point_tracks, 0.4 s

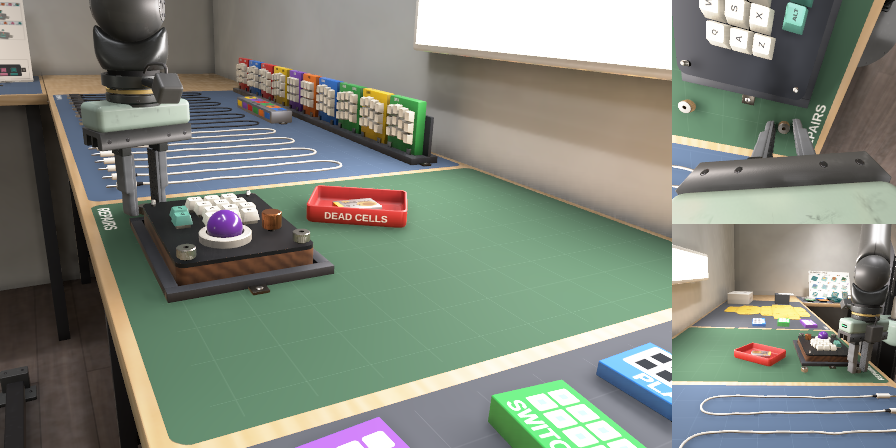R -231 -27 707, -3 94 33, -71 22 -67, 25. Base. Camera 235, 3 -94 -34
0: (135.3, 100.3, 0.667)
1: (160.8, 197.5, 0.722)
2: (125.9, 204.7, 0.692)
base: (0.000, 0.000, 0.000)

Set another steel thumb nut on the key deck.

0: (135.6, 100.0, 0.667)
1: (151.5, 199.2, 0.714)
2: (136.0, 202.3, 0.701)
